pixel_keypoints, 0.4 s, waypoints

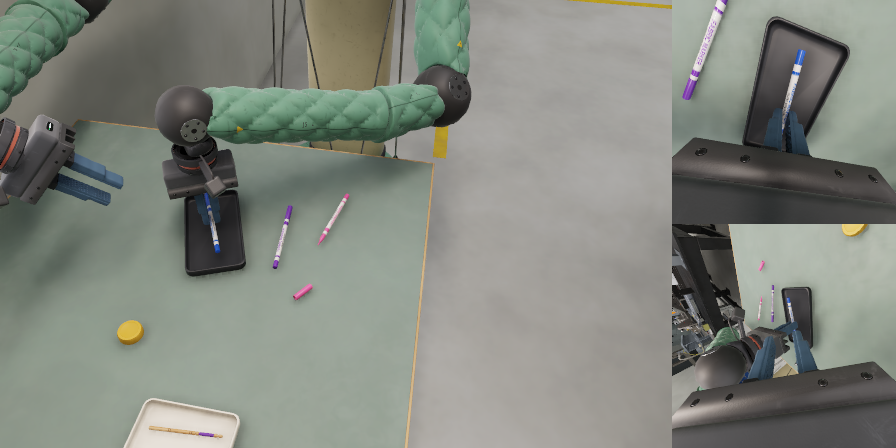R -329 -51 763, 68 35 64, -67 64 37, 26. L -220 -15 929, 0 69 72, -96 21 -20, 7. Camera 702, 0 -69 -72

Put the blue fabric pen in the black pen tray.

R184392501281431500264461500 L363409501370489502381486500
